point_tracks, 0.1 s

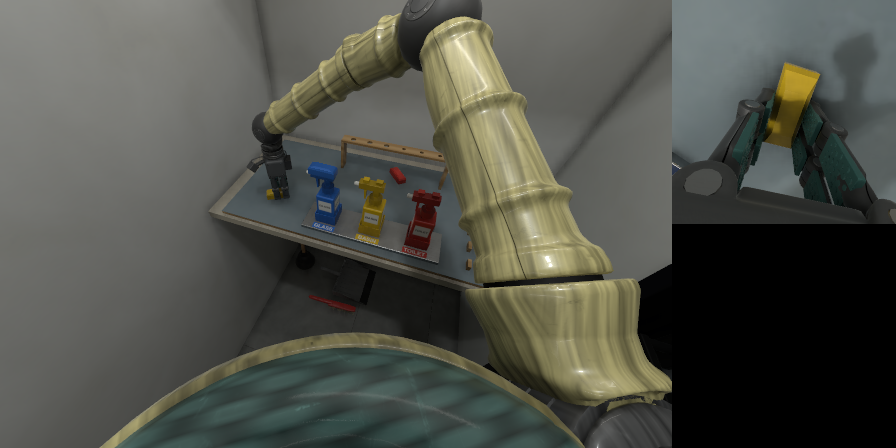R -189 -116 900, 0 65 76, -19 -74 64, 29. Camera 643, 0 -65 -76
0: (274.1, 160.6, 0.809)
1: (280.6, 194.2, 0.884)
2: (279.9, 185.0, 0.916)

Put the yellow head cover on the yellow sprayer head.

0: (273.8, 158.9, 0.805)
1: (280.2, 190.1, 0.889)
2: (279.8, 186.3, 0.902)
